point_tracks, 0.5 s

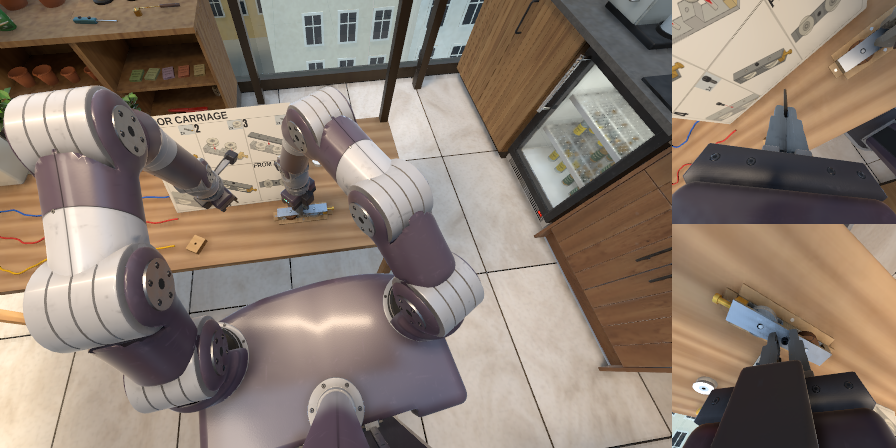R -108 -51 901, -1 44 90, -64 69 -34, 16. L -303 -70 785, -8 12 99, 73 68 -3, 4. Camera 824, 0 -44 -90
0: (296.7, 186.1, 0.793)
1: (304.9, 203.2, 0.907)
2: (297.1, 210.9, 0.895)
10: (209.9, 187.4, 0.666)
11: (228.7, 200.9, 0.784)
12: (222.4, 194.9, 0.785)

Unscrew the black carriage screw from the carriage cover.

0: (296.6, 186.1, 0.793)
1: (300.5, 204.2, 0.905)
2: (301.4, 209.7, 0.897)
10: (209.9, 187.4, 0.666)
11: (228.2, 200.3, 0.784)
12: (222.9, 195.4, 0.785)
